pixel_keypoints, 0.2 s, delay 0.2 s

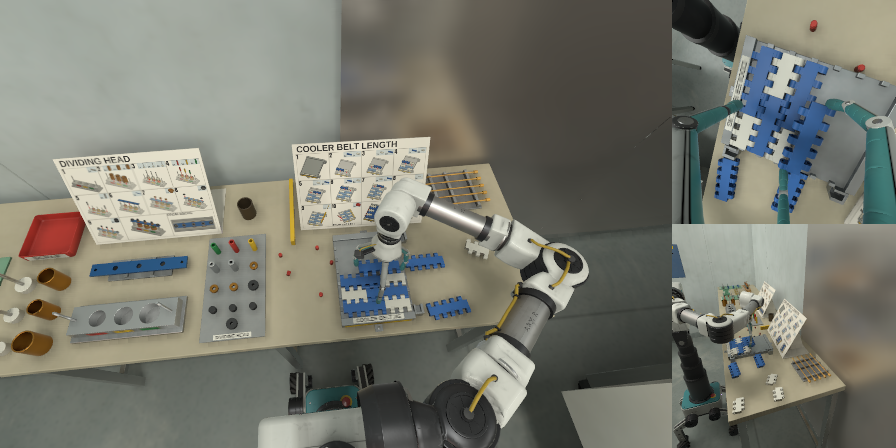R 128 157 967, -2 62 78, 9 -78 62, 142, tips 0 -76 199, 68 38 200, -68 38 200. Base. Head -6 60. Camera 994, 0 -49 -87

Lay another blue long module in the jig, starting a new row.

R552542520545608525546544513t500500500i489499501m511499501 B500500500
